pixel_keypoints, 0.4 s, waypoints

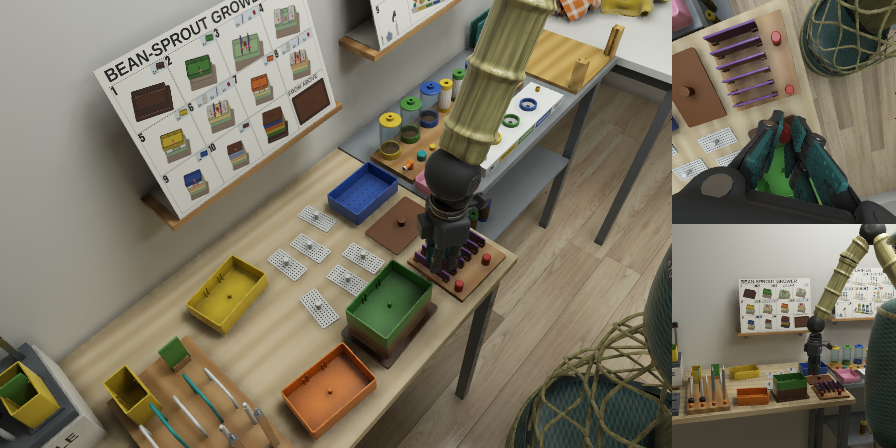R 201 66 994, 8 63 77, 19 75 -63, 13. Base. Camera 1767, -8 -63 -77

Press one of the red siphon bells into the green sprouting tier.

R583504478581558475579572484 B500500500
